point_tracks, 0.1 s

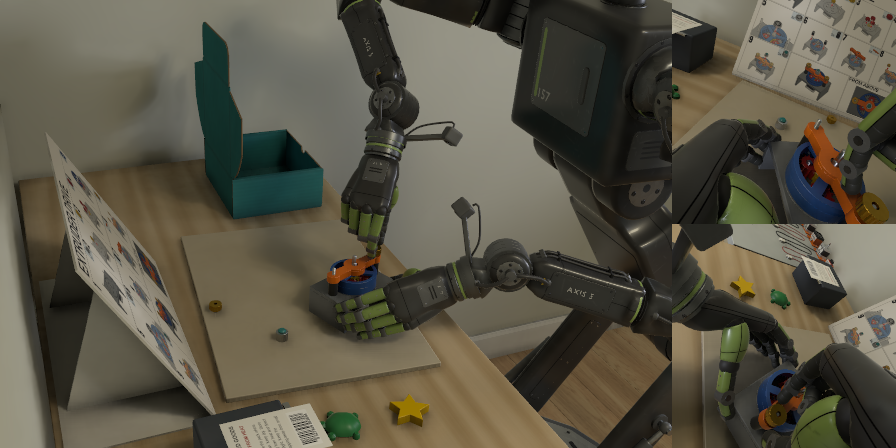R 63 32 1248, -5 88 48, -32 44 -84, 16, tips 15 25 124, 15 69 126, 6 44 74, -10 40 66, -21 39 60. L 50 113 1227, -64 17 74, 68 -31 66, 96, tips 16 16 120, 22 -111 121, 5 -110 125, -11 -103 123, -28 -104 103. Base. Camera 1529, 5 -88 -48
0: (380.5, 175.0, 1.190)
1: (377.7, 238.1, 1.263)
2: (371.4, 248.5, 1.233)
3: (0.015, 0.025, 0.124)
4: (0.015, 0.069, 0.126)
5: (0.006, 0.044, 0.074)
6: (-0.010, 0.040, 0.066)
7: (-0.021, 0.039, 0.060)
10: (422.7, 286.5, 1.138)
11: (390.3, 281.7, 1.266)
12: (342.0, 309.6, 1.189)
13: (0.016, 0.016, 0.120)
14: (0.022, -0.111, 0.121)
15: (0.005, -0.110, 0.125)
16: (-0.011, -0.103, 0.123)
17: (-0.028, -0.104, 0.103)
base: (0.000, 0.000, 0.000)

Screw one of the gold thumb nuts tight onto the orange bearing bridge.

0: (379.7, 176.1, 1.190)
1: (376.0, 239.1, 1.263)
2: (372.0, 250.0, 1.231)
3: (0.015, 0.026, 0.124)
4: (0.015, 0.068, 0.126)
10: (422.6, 287.2, 1.137)
11: (390.1, 282.0, 1.265)
12: (341.9, 310.4, 1.188)
13: (0.015, 0.004, 0.123)
14: (0.019, -0.097, 0.125)
15: (0.004, -0.099, 0.126)
16: (-0.010, -0.102, 0.123)
